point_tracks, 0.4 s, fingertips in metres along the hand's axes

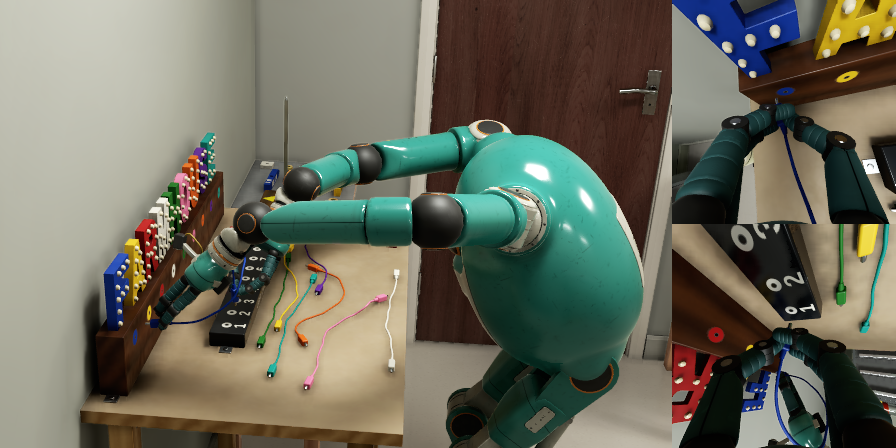R -187 121 1751, -51 84 -16, 83 43 -35, 0, tips 0 -8 144, 12 -4 142, -12 12 147. L -296 159 1577, -69 69 25, 25 -10 96, 0, tips 0 7 144, 12 3 141, -12 -13 148. Base. Camera 1744, 3 -92 -39
0: (270.2, 233.3, 1.771)
1: (233.4, 283.8, 1.755)
2: (241.7, 288.6, 1.748)
3 thumb: (0.000, -0.008, 0.144)
4 index: (0.012, -0.004, 0.142)
5 middle: (-0.012, 0.012, 0.147)
10: (209.1, 268.2, 1.547)
11: (166.3, 313.9, 1.586)
12: (161.4, 316.1, 1.567)
13 thumb: (0.000, 0.007, 0.144)
14 index: (0.012, 0.003, 0.141)
15 middle: (-0.012, -0.013, 0.148)
base: (0.000, 0.000, 0.000)

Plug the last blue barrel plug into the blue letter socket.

0: (265.6, 247.4, 1.772)
1: (226.6, 296.2, 1.753)
2: (234.6, 301.3, 1.745)
3 thumb: (0.000, 0.014, 0.132)
4 index: (0.012, -0.014, 0.135)
5 middle: (-0.012, -0.022, 0.126)
10: (206.4, 289.8, 1.549)
11: (162.0, 329.1, 1.596)
12: (155.7, 330.7, 1.578)
13 thumb: (0.000, -0.010, 0.135)
14 index: (0.012, 0.009, 0.138)
15 middle: (-0.012, 0.013, 0.134)
